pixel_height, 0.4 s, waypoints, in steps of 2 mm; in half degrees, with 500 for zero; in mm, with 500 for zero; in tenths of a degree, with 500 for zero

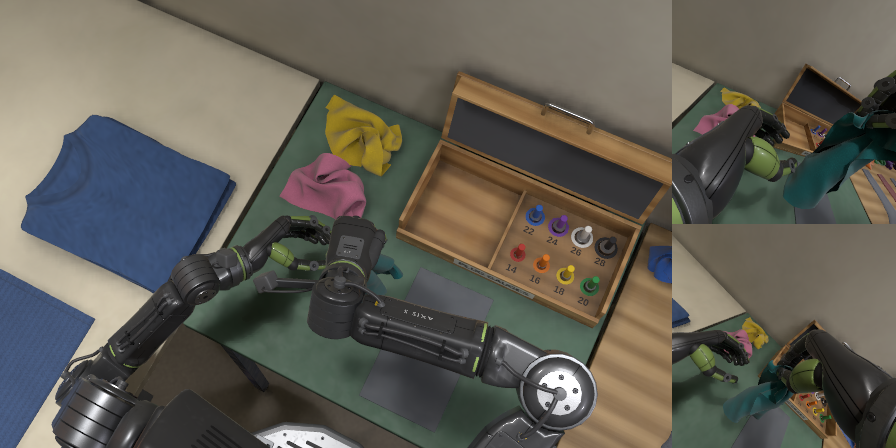R -34 1228 413, 4 98 18, 20 -18 96, 0, tips 16 47 122, 19 59 126, 5 55 126, -13 49 122, -28 50 109. L -78 1343 450, 92 36 -18, -19 -1 -98, 32, tips 15 -23 125, 21 -71 125, 4 -71 126, -13 -72 122, -27 -74 109. Base. Camera 2371, -4 94 35, 100 4 0

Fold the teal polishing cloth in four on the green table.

R348248571t504526485i501476490m501489494r500500500l500500500 L342252510500501500501t500500500i500500500m500500500r500500500l500500500
